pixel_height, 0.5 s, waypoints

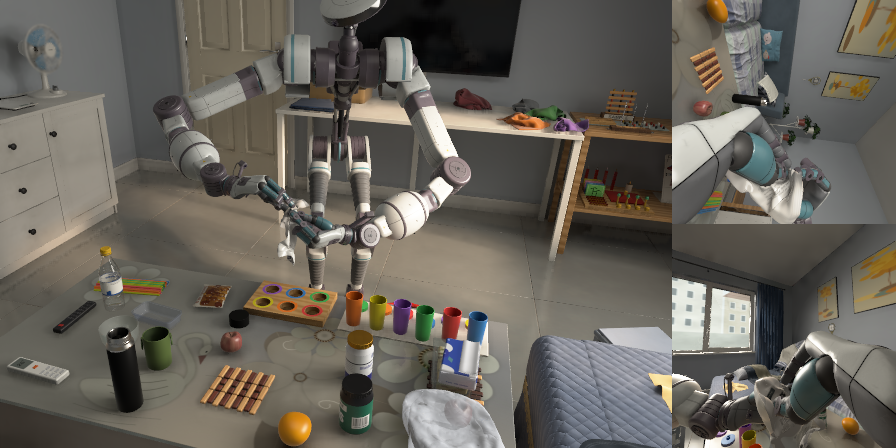R -131 590 1439, 81 57 -10, 35 -62 -71, 12, tips 21 35 153, 23 81 155, 9 54 93. L -107 610 1415, -82 -56 15, 39 -34 86, 0, tips 14 -53 153, 26 -63 155, 9 -56 79. Camera 967, 1 41 91, 100 -3 0

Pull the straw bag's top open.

R287205375500500500496t500504499i500496499m500500500 L293214357t511467485i506533483m500500500
